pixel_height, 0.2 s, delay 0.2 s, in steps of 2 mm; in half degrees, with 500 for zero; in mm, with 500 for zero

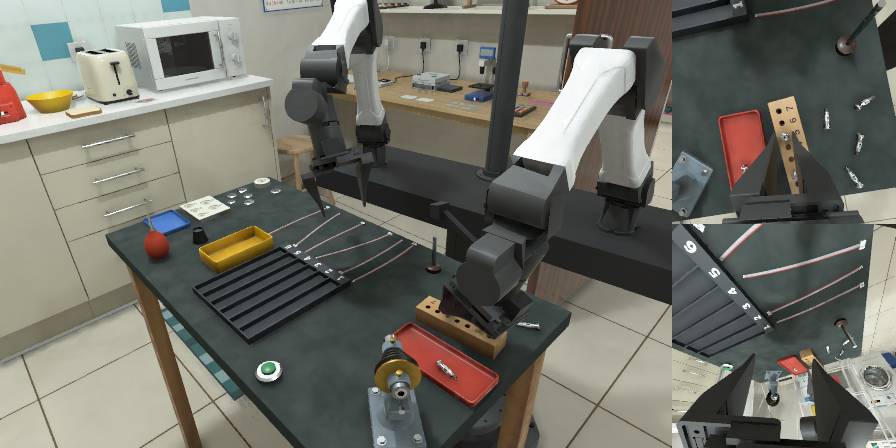R -7 376 764, 21 86 -47, 97 -15 17, 75. L 152 457 565, -21 94 27, 81 1 59, 21. Camera 1311, -3 47 88, 100 5 0

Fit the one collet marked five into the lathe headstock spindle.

R342205467500500500499 L447307422
